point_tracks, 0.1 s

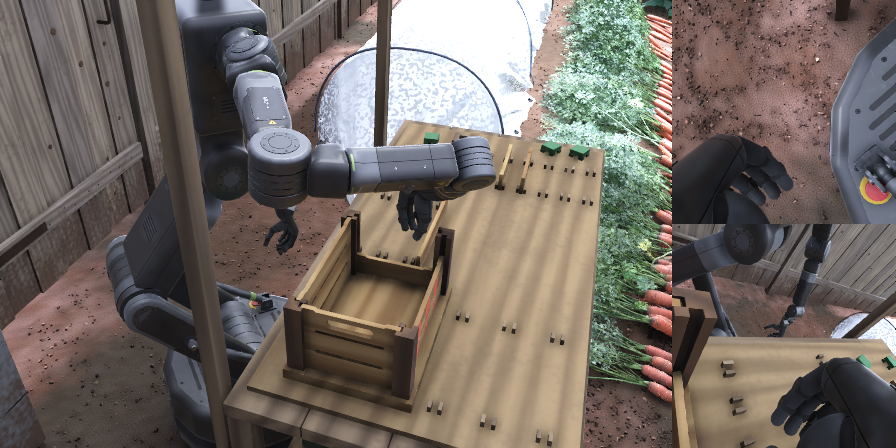R 143 9 1221, -7 81 58, -42 -55 72, 17, tips 15 31 124, 21 63 125, 4 63 125, -12 63 122, -28 65 109. L -199 71 2099, -60 75 26, -73 -39 -57, 42, tips 15 -18 125, 21 -75 125, 4 -75 125, -12 -76 122, -27 -78 109. Base. Camera 1672, -1 -82 -57
0: (420.9, 172.8, 1.152)
1: (416.7, 233.6, 1.208)
2: (406.7, 222.7, 1.235)
3: (0.015, 0.031, 0.124)
4: (0.021, 0.063, 0.125)
5: (0.004, 0.063, 0.125)
6: (-0.012, 0.063, 0.122)
7: (-0.028, 0.065, 0.109)
10: (295.0, 216.9, 2.068)
11: (265.4, 241.6, 2.082)
12: (280.4, 248.7, 2.117)
13: (0.015, -0.018, 0.125)
14: (0.021, -0.075, 0.125)
15: (0.004, -0.075, 0.125)
16: (-0.012, -0.076, 0.122)
17: (-0.027, -0.078, 0.109)
base: (0.000, 0.000, 0.000)

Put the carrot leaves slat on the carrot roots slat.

0: (426.2, 167.1, 1.179)
1: (425.7, 226.3, 1.237)
2: (411.6, 217.8, 1.259)
5: (0.004, 0.062, 0.125)
6: (-0.012, 0.063, 0.121)
7: (-0.028, 0.066, 0.109)
10: (295.0, 217.0, 2.068)
11: (265.3, 241.7, 2.082)
12: (280.3, 248.8, 2.117)
13: (0.015, -0.018, 0.124)
17: (-0.027, -0.077, 0.109)
